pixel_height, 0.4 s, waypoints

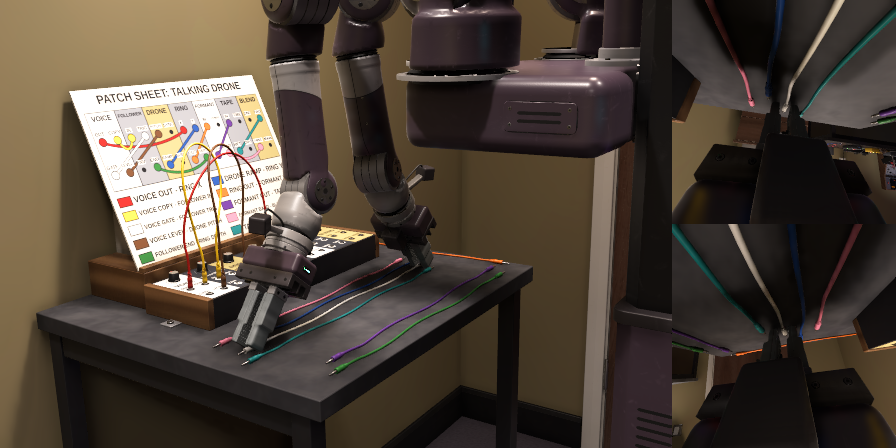R 138 391 1335, 36 79 50, -80 -1 59, 14. L -127 391 977, -37 78 -50, 81 0 -59, 14. Base. Camera 409, -1 24 97, 100 3 0

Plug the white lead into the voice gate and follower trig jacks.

R420258016499500500486 L249339015501500499486 B500500500
